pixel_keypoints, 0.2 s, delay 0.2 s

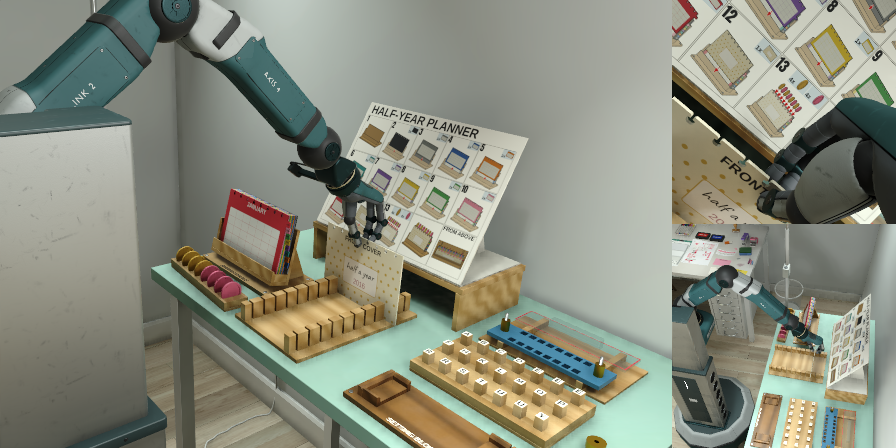R 52 28 1269, 0 92 39, 78 -25 58, 8, tips 15 35 124, 21 59 125, 4 59 125. Base. Camera 603, 5 -94 -34

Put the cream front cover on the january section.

R526436501521525502530520500t500503500i500498500m500497500 B500500500
